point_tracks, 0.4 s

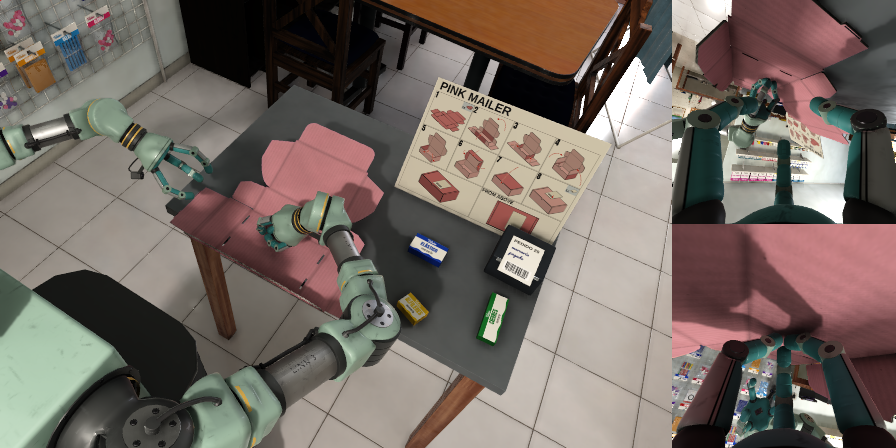R -163 21 1143, -61 18 78, -59 56 -59, 4, tips 0 -11 147, 7 4 145, -10 6 147. L -325 -103 1114, 76 55 35, -26 -23 94, 67, tips 0 41 146, 36 -21 146, -36 -21 146. Base. Camera 1753, 7 -60 -80
0: (294.1, 222.8, 1.050)
1: (270.7, 229.0, 1.150)
2: (263.9, 234.7, 1.136)
3: (0.000, -0.011, 0.147)
4: (0.007, 0.004, 0.145)
5: (-0.010, 0.006, 0.147)
10: (151.0, 148.4, 1.072)
11: (197.0, 176.4, 1.154)
12: (196.6, 181.8, 1.073)
13: (0.000, 0.041, 0.146)
14: (0.036, -0.021, 0.146)
15: (-0.036, -0.021, 0.146)
base: (0.000, 0.000, 0.000)

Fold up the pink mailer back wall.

0: (293.9, 228.0, 1.061)
1: (275.5, 230.5, 1.171)
2: (259.7, 243.8, 1.137)
3: (0.000, -0.010, 0.147)
4: (0.057, 0.012, 0.152)
5: (-0.009, 0.006, 0.146)
10: (182.5, 140.3, 1.157)
11: (223.5, 169.1, 1.232)
12: (226.6, 166.6, 1.149)
13: (0.000, 0.042, 0.146)
14: (0.036, -0.021, 0.147)
